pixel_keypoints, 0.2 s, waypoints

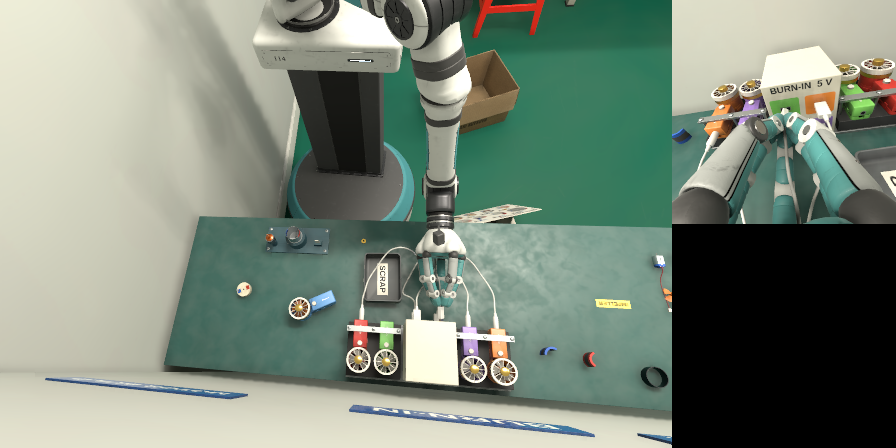R 227 160 768, -4 98 -18, -31 15 94, 3, tips 0 -9 149, 9 -3 150, 6 8 150, -4 8 150, -12 -3 151. Base. Camera 1681, -13 -38 -92

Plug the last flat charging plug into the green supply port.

R603529500608611490598610508t500492497i506498495m504506495r495505496l498499495 B500500500
